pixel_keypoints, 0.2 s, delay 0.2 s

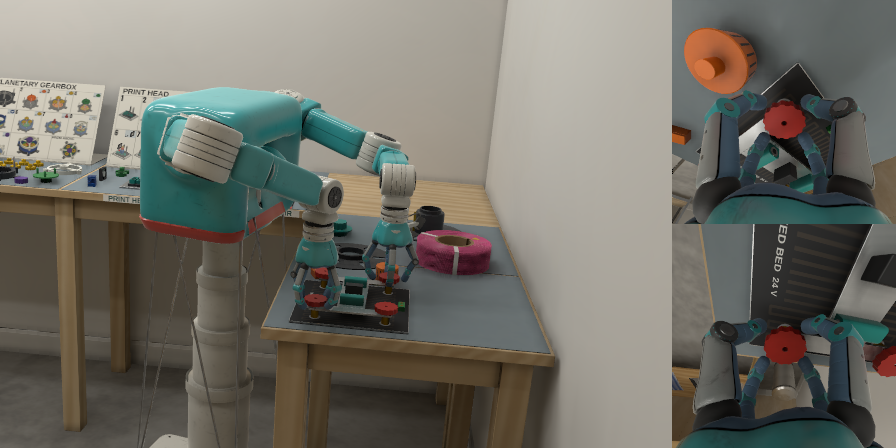R -41 148 1518, -5 96 28, 77 22 -60, 53, tips 0 -33 123, 33 0 123, 0 33 123, -34 0 124. L 115 112 1669, -7 96 28, 100 7 0, 53, tips 0 33 123, 33 0 123, 0 -33 123, -34 0 123. Base. Camera 1471, 6 -96 -28

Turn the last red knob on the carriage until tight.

R482523500462610481495608519t500505500i496500500m500496500r505500500 L556497500560570515543580485t500495500i496500500m500504500r504500500 B500500500
